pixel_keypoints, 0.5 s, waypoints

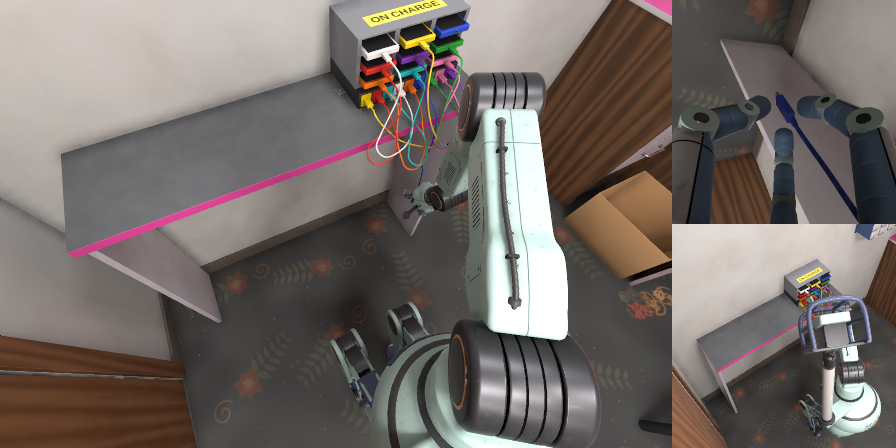R 276 -87 1046, -8 -4 100, -15 -99 -5, 26, tips 0 -21 147, 18 11 146, -18 11 147. Base. Head -25 62. Camera 1389, 0 -47 -88

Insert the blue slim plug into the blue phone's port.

R592456504579472504576447503i499501500m500500500 B500500500 E501499
